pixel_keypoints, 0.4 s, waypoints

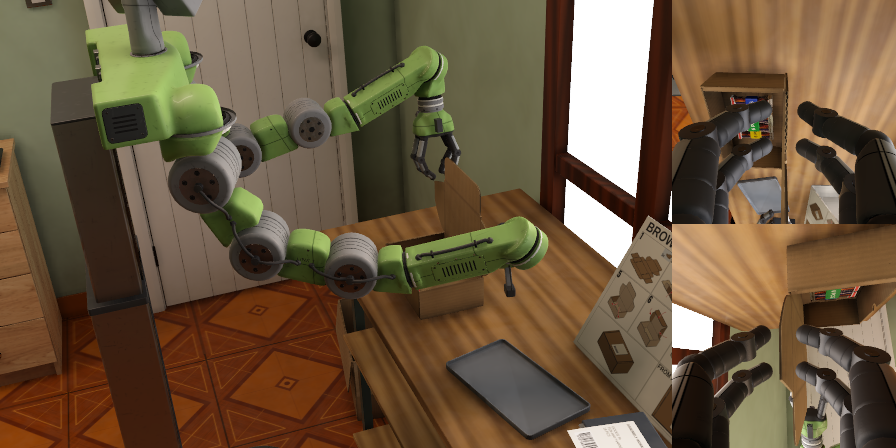R 329 66 1742, 0 13 99, -100 10 -2, 20, tips 19 -18 147, 18 18 146, -18 18 147, -18 -19 146. L 242 -127 2005, 13 94 31, 96 -19 20, 20, tips 19 18 146, 18 -18 147, -18 -18 147, -18 19 146. Base. Camera 1842, -8 -88 -46

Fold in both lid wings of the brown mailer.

R661542522657548520644550520t500508500i500492500m500492500r500508500 L596365504605436503595438505t500492500i500509499m500509499r500492500 B500500500
